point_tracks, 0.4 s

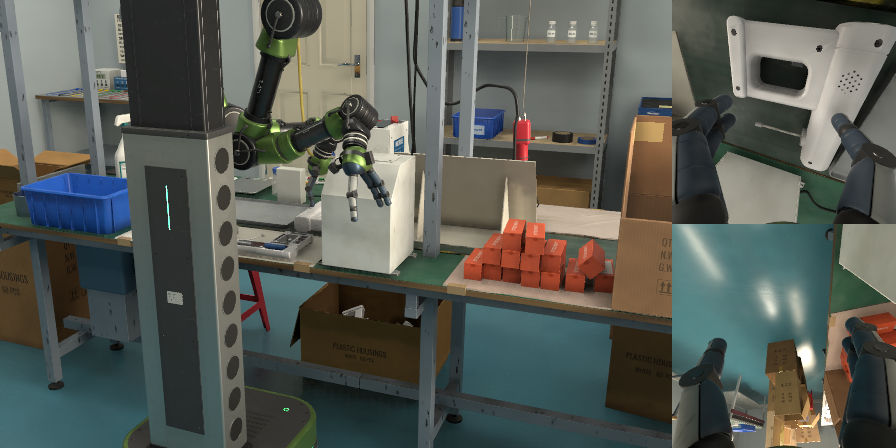R 81 -39 1811, 27 95 13, 52 -26 81, 126, tips 0 -75 146, 12 74 147, -12 74 147. L -21 -79 2426, 23 95 22, -92 14 36, 108, tips 0 63 145, 12 -63 146, -12 -62 147. Base. Camera 1468, -1 -96 -29
0: (355.0, 159.0, 1.796)
1: (353.2, 214.3, 1.752)
2: (382.4, 199.8, 1.871)
3: (0.000, -0.075, 0.146)
4: (0.012, 0.074, 0.147)
5: (-0.012, 0.074, 0.147)
10: (319.9, 163.0, 2.399)
11: (310.5, 201.7, 2.449)
12: (347.0, 195.7, 2.403)
13: (0.000, 0.063, 0.145)
14: (0.012, -0.063, 0.146)
15: (-0.012, -0.062, 0.147)
base: (0.000, 0.000, 0.000)

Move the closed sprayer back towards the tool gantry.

0: (354.9, 158.9, 1.796)
1: (353.2, 214.3, 1.752)
2: (382.4, 199.8, 1.871)
10: (317.7, 163.8, 2.390)
11: (314.0, 200.4, 2.463)
12: (340.7, 198.9, 2.368)
15: (-0.012, -0.062, 0.146)
